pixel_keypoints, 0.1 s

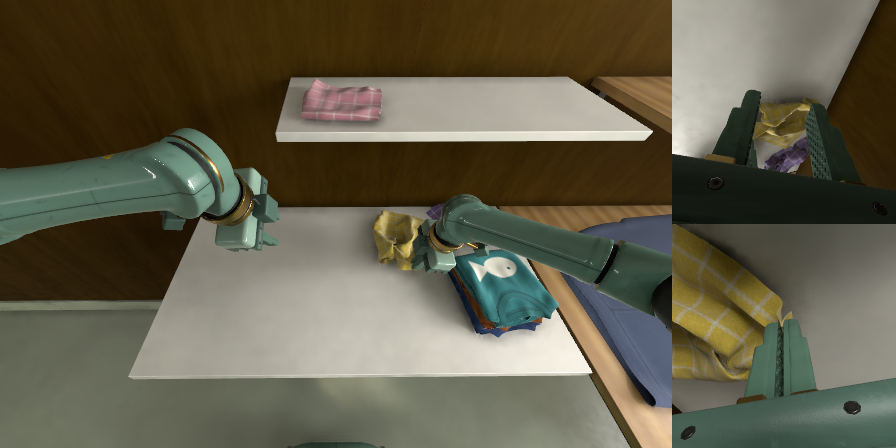R 202 99 668, -18 53 83, 0 84 -54, 3. L -114 8 475, 20 29 94, 0 -96 29, 37. Base. Head 0 48. Camera 1383, 0 -67 -74

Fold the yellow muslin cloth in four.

R602531450573559455575569461 L398469500436483500434528500 B500500500
